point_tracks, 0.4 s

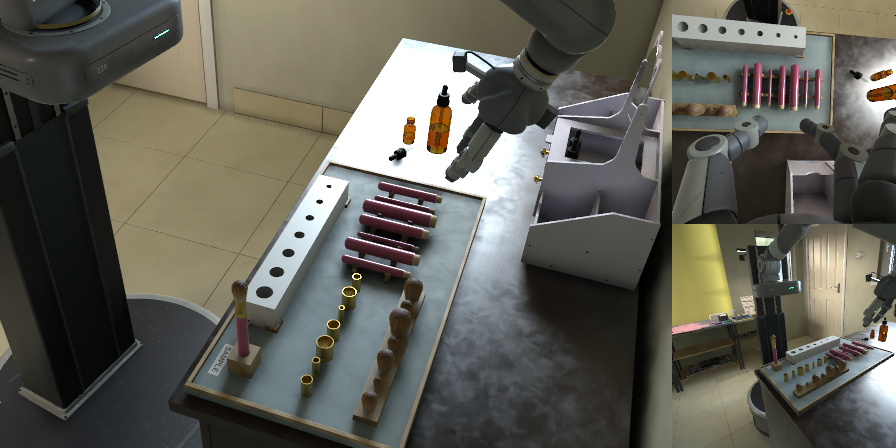R 194 -104 1166, -41 56 72, 34 -63 69, 43, tips 0 -34 176, 30 125 156, 0 32 178, -30 124 157. Base. Camera 865, 3 -77 -64
0: (506.1, 102.0, 1.080)
1: (456.5, 166.9, 1.144)
2: (465.9, 143.3, 1.188)
3: (0.000, -0.034, 0.176)
4: (0.030, 0.125, 0.156)
5: (0.000, 0.032, 0.178)
6: (-0.030, 0.124, 0.157)
base: (0.000, 0.000, 0.000)

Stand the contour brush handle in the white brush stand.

0: (505.1, 108.2, 1.086)
1: (455.8, 172.4, 1.151)
2: (465.2, 148.8, 1.195)
4: (0.030, 0.125, 0.157)
6: (-0.030, 0.125, 0.157)
